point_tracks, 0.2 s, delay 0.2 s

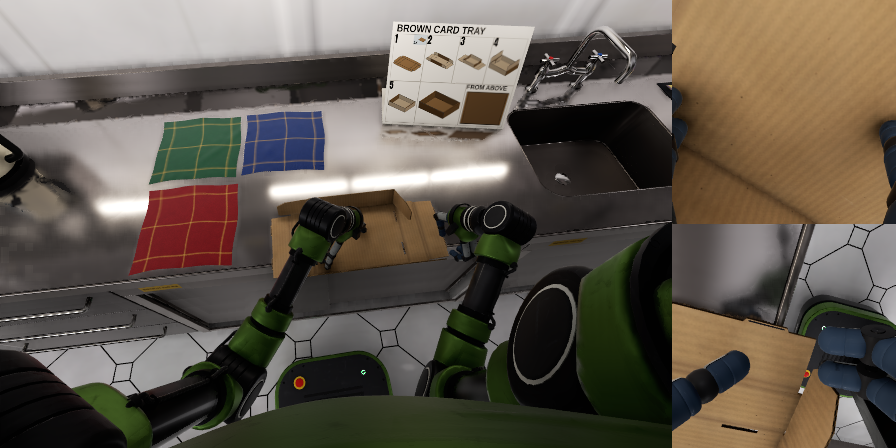R 303 53 821, 0 48 88, 48 77 -42, 40, tips 0 -29 130, 12 28 131, -12 28 130. L 24 59 833, 0 49 87, 73 -60 34, 126, tips 0 75 145, 12 -74 146, -12 -74 147. Base. Camera 773, 0 -48 -87
0: (463.5, 221.0, 0.716)
1: (440.2, 234.0, 0.834)
2: (454.4, 251.7, 0.808)
3: (0.000, -0.029, 0.130)
4: (0.012, 0.028, 0.131)
5: (-0.012, 0.028, 0.130)
10: (345.3, 222.8, 0.728)
11: (362.3, 228.4, 0.858)
12: (324.0, 261.4, 0.808)
13: (0.000, 0.075, 0.145)
14: (0.012, -0.074, 0.146)
15: (-0.012, -0.074, 0.147)
base: (0.000, 0.000, 0.000)

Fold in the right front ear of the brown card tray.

0: (444.7, 237.7, 0.706)
1: (423.7, 248.5, 0.824)
2: (437.6, 266.9, 0.798)
3: (0.000, -0.030, 0.130)
10: (345.6, 224.0, 0.736)
11: (360.3, 231.6, 0.865)
12: (324.7, 261.7, 0.814)
13: (0.000, 0.068, 0.148)
14: (0.012, -0.072, 0.147)
15: (-0.012, -0.072, 0.147)
